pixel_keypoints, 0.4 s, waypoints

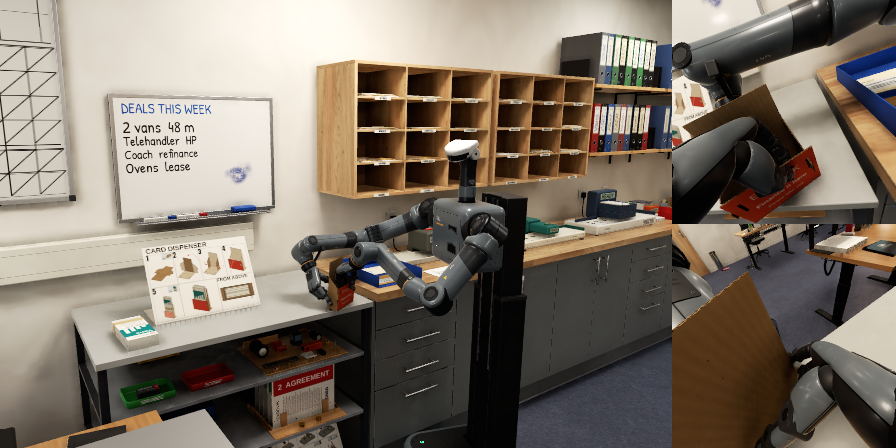R -17 288 2150, 72 65 25, -22 55 -80, 73, tips 17 -12 122, 30 110 122, 6 44 75, -13 40 66. L 53 250 2144, 9 89 44, 80 20 -56, 0, tips 17 -40 122, 24 -53 124, 6 -52 123, -13 -50 120. Base. Camera 1614, 0 -98 -19

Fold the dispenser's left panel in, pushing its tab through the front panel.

R472577498495594495490615499t500500500i499490503m500500500r500499500 L510554501514593500510591500t504468482i498520490m500509495r500501499 B500500500
